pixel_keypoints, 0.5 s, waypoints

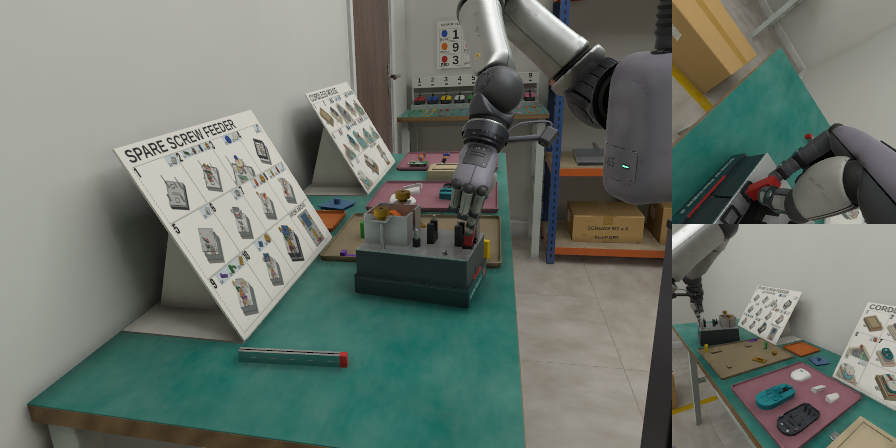R 195 2 798, -7 89 44, -43 37 -82, 0, tips 13 29 105, 13 47 106, 5 36 58, -8 35 51. Base. Camera 369, -6 -95 -30

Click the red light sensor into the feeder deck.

R649385498635500496633506500t501508498i501492497m500500500r500500501 B500500500
